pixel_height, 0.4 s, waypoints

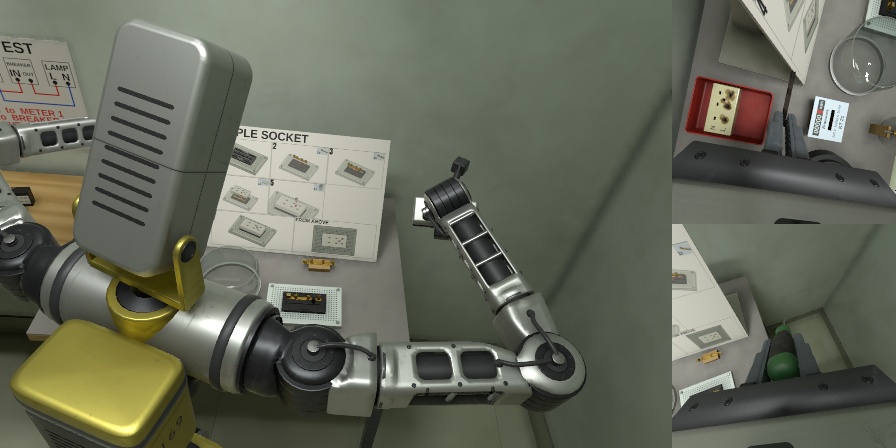R 268 669 745, 23 77 60, 97 -14 -19, 29. L -327 808 929, 42 91 -1, -2 0 -100, 6. Base. Camera 925, 6 68 73, 100 -8 0

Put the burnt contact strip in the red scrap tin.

R442222256500500500471 L159191087500500500494 B500500500
